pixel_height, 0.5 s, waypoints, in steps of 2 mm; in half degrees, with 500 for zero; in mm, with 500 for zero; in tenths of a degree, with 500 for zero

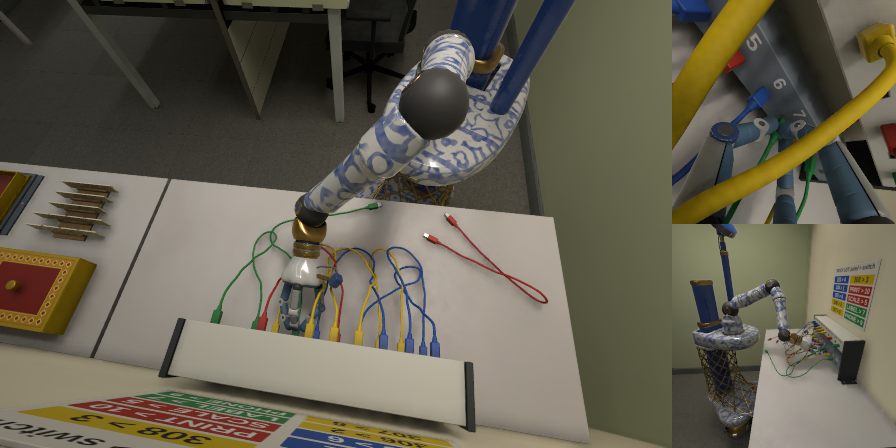R -121 683 81, -16 39 -91, -89 -45 -4, 7, tips 0 -16 145, 2 0 143, -13 10 146. Base. Camera 1566, -5 90 42, 100 5 0

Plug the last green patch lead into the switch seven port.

R295319444519497498504t500498500i504502500m499500499 B500500500
